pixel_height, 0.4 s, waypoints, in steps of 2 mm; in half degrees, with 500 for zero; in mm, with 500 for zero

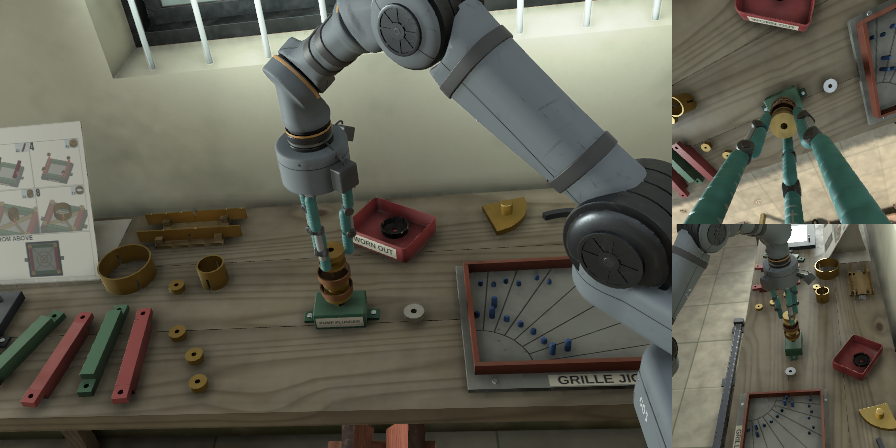R -98 658 801, 0 100 1, 97 0 24, 41. Camera 1626, -8 60 79, 99 13 0

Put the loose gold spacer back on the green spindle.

R331261472500500500495
